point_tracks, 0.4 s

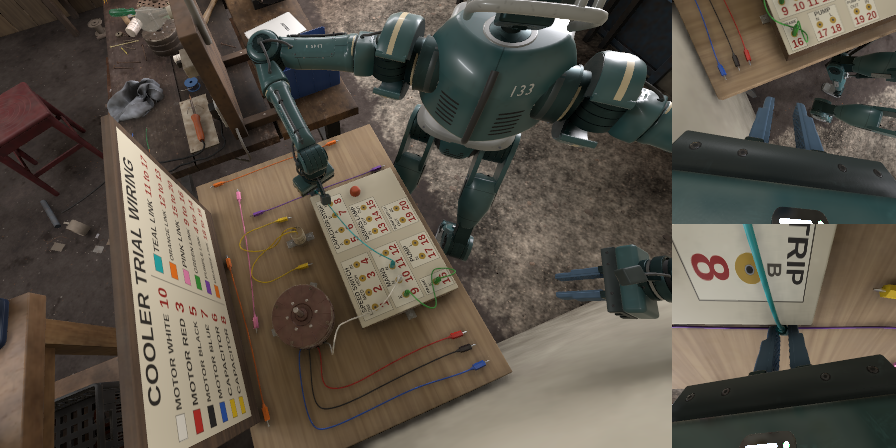R -67 -104 942, -5 25 97, -80 57 -19, 12. L 441 120 588, -44 25 86, 22 -90 38, 25. Base. Camera 1598, -8 -41 -91
0: (312.5, 173.3, 0.826)
1: (317.6, 186.3, 0.945)
2: (309.2, 192.1, 0.939)
10: (646.0, 279.3, 0.485)
11: (563.3, 273.9, 0.597)
12: (564.7, 297.0, 0.579)
base: (0.000, 0.000, 0.000)

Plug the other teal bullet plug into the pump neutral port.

0: (312.3, 164.4, 0.778)
1: (316.9, 180.7, 0.895)
2: (311.4, 184.7, 0.892)
10: (646.1, 279.5, 0.484)
11: (563.3, 274.1, 0.597)
12: (564.7, 297.1, 0.579)
